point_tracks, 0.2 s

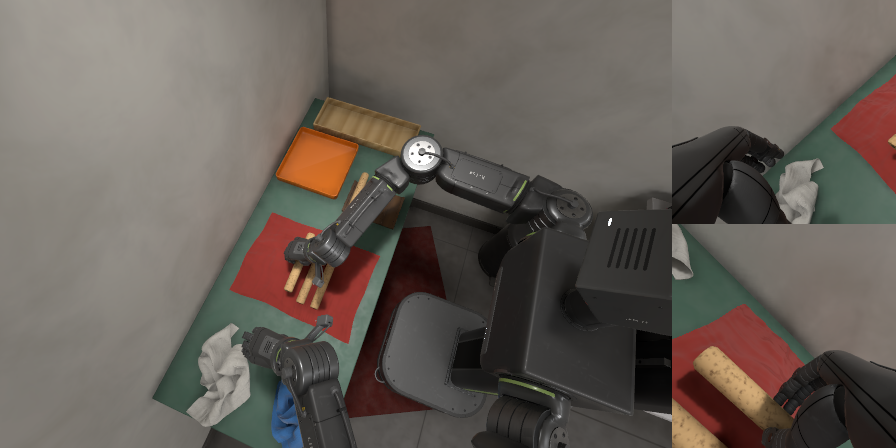R -104 107 948, 2 39 92, -95 -29 14, 20, tips 12 24 104, 18 56 106, 4 56 106, -11 55 102, -23 52 92. L -126 246 692, -1 40 92, 93 34 -14, 81, tips 13 10 103, 18 -89 104, 3 -90 105, -11 -90 102, -24 -88 86. Base. Camera 1783, -1 -39 -92
0: (292.8, 247.2, 0.838)
1: (305.1, 263.0, 0.946)
2: (292.0, 258.6, 0.951)
3: (0.012, 0.024, 0.104)
4: (0.018, 0.056, 0.106)
5: (0.004, 0.056, 0.106)
6: (-0.011, 0.055, 0.102)
7: (-0.023, 0.052, 0.092)
10: (262.9, 336.8, 0.582)
11: (296.2, 350.9, 0.685)
12: (252.3, 332.3, 0.699)
13: (0.013, 0.010, 0.103)
14: (0.018, -0.089, 0.104)
15: (0.003, -0.090, 0.105)
16: (-0.011, -0.090, 0.102)
17: (-0.024, -0.088, 0.086)
base: (0.000, 0.000, 0.000)

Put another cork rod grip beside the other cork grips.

0: (290.4, 253.1, 0.852)
1: (299.8, 267.4, 0.960)
2: (291.8, 264.7, 0.964)
3: (0.012, 0.035, 0.101)
4: (0.017, 0.050, 0.104)
5: (0.004, 0.054, 0.104)
6: (-0.011, 0.054, 0.102)
10: (263.0, 336.8, 0.582)
11: (296.3, 350.9, 0.685)
12: (252.4, 332.3, 0.699)
